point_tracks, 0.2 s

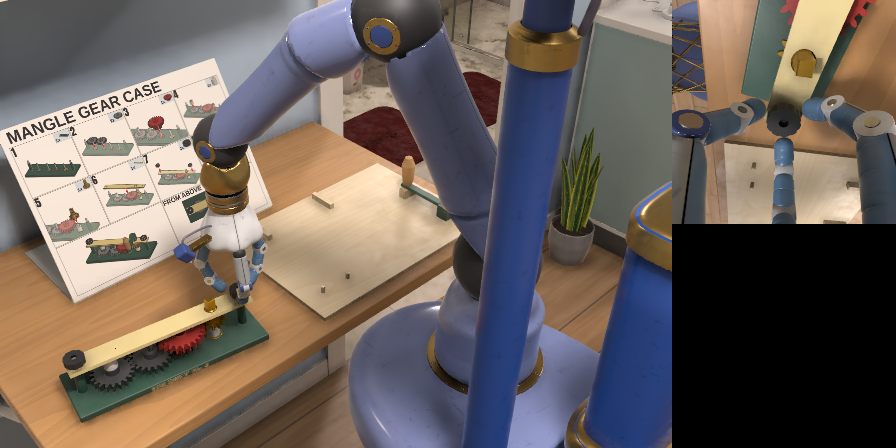R -150 93 1181, 2 82 58, -36 -53 77, 36, tips 0 -26 146, 22 13 147, -23 13 147. Base. Camera 843, -1 -82 -58
0: (229.2, 219.7, 1.112)
1: (241.6, 295.1, 1.160)
2: (232.1, 273.5, 1.203)
3: (0.000, -0.026, 0.146)
4: (0.022, 0.013, 0.147)
5: (-0.023, 0.013, 0.147)
base: (0.000, 0.000, 0.000)

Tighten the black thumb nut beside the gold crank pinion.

0: (228.9, 219.0, 1.112)
1: (249.6, 290.8, 1.167)
2: (223.7, 276.5, 1.196)
3: (0.000, -0.025, 0.146)
